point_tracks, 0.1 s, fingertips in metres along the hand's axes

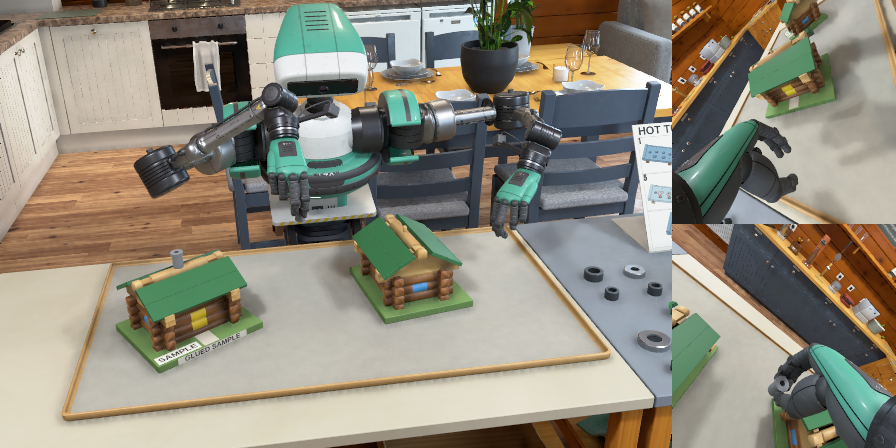R -74 -31 1432, 3 92 40, 15 39 -91, 8, tips 14 35 124, 24 61 126, 5 54 124, -10 42 56, -22 42 51. L 387 10 1638, 5 91 41, 69 -33 64, 31, tips 15 -24 124, 23 -70 126, 7 -70 125, -10 -41 66, -21 -39 59. Base. Camera 1627, -4 -90 -42
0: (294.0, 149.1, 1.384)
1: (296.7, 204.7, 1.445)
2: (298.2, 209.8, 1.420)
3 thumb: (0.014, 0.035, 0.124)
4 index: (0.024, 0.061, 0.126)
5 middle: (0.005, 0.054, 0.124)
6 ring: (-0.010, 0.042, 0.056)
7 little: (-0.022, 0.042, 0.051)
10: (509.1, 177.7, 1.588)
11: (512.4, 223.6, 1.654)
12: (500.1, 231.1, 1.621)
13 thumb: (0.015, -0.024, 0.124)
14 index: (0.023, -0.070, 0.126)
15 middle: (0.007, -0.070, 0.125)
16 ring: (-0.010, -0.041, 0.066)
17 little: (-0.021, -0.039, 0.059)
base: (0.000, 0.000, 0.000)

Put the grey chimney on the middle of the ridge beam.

0: (322.5, 148.6, 1.400)
1: (324.6, 204.5, 1.456)
2: (326.4, 208.0, 1.438)
3 thumb: (0.017, 0.050, 0.118)
4 index: (0.021, 0.046, 0.121)
5 middle: (0.005, 0.051, 0.122)
10: (509.2, 177.7, 1.588)
11: (512.6, 223.6, 1.654)
12: (500.2, 231.2, 1.621)
13 thumb: (0.015, -0.023, 0.124)
